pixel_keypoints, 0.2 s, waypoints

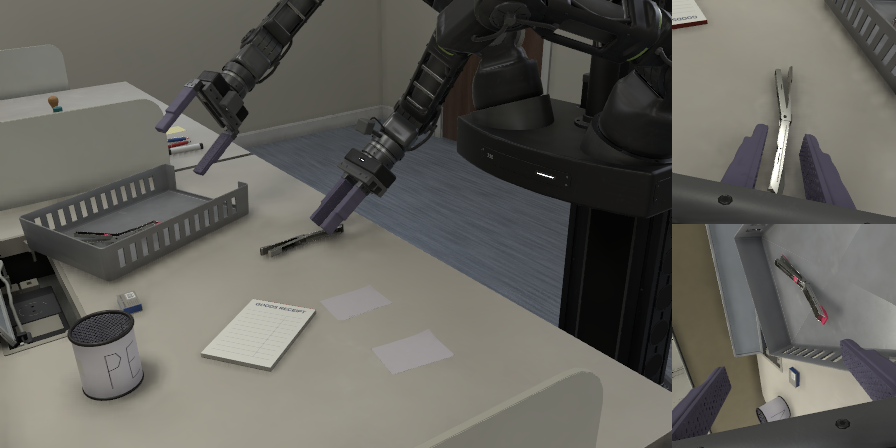R -281 -140 1218, -51 79 -34, 41 57 71, 110. L -22 -4 1203, -65 76 -5, -46 -34 82, 34. Camera 517, -5 -91 -41

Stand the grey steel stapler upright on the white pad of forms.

R384315500 L529430505482498500493510510
